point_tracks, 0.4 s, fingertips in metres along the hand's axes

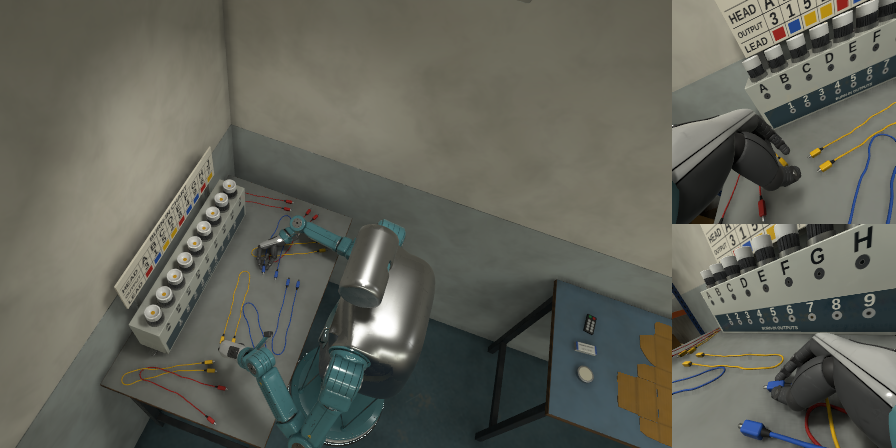R -291 172 1893, -20 98 0, -98 -20 -3, 0, tips 12 35 123, 17 56 125, 6 44 70. L -345 419 1586, -12 24 96, 97 24 6, 12, tips 15 -28 124, 15 -66 125, 6 -44 74. Base. Camera 1726, 14 -54 -83
0: (268.7, 236.6, 1.893)
1: (265.2, 266.2, 1.893)
2: (260.3, 265.2, 1.893)
3 thumb: (0.012, 0.035, 0.123)
4 index: (0.017, 0.056, 0.125)
5 middle: (0.006, 0.044, 0.070)
10: (229.1, 347.6, 1.470)
11: (237.4, 348.0, 1.587)
12: (228.1, 345.9, 1.585)
13 thumb: (0.015, -0.028, 0.124)
14 index: (0.015, -0.066, 0.125)
15 middle: (0.006, -0.044, 0.074)
base: (0.000, 0.000, 0.000)

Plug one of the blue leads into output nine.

0: (272.5, 230.7, 1.850)
1: (265.2, 260.4, 1.847)
2: (260.6, 258.8, 1.851)
3 thumb: (0.019, 0.060, 0.113)
4 index: (0.021, 0.031, 0.112)
5 middle: (0.006, 0.044, 0.066)
10: (229.3, 347.7, 1.470)
11: (237.5, 348.1, 1.587)
12: (228.2, 345.9, 1.585)
14 index: (0.015, -0.066, 0.126)
15 middle: (0.006, -0.043, 0.074)
